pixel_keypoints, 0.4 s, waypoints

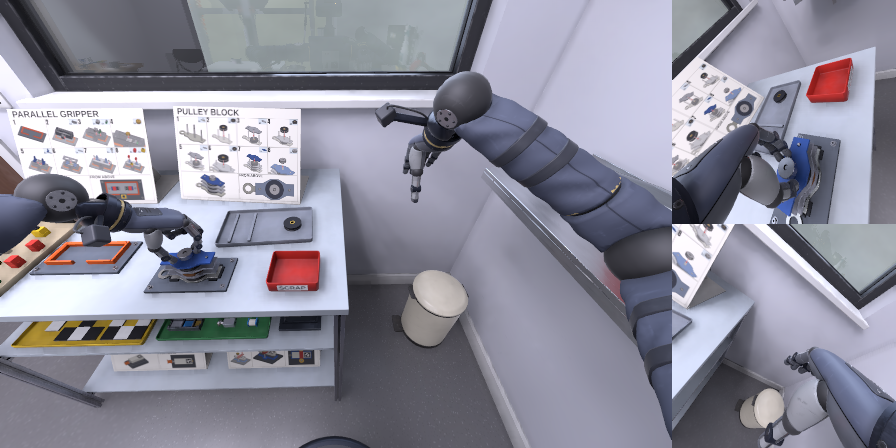R 172 -95 543, 0 75 66, 11 -66 74, 96, tips 15 -12 123, 21 106 124, 4 106 125, -13 107 122, -28 104 102. L -343 64 538, -1 75 66, -68 48 -55, 33, tips 15 -23 124, 24 -70 126, 6 -71 126, -10 -40 65, -21 -39 57. Base. Camera 492, 0 -75 -66

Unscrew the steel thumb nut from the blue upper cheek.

R587357501 L322478501338541528359541476t500500500i500500500m500500500r500500501l500500502
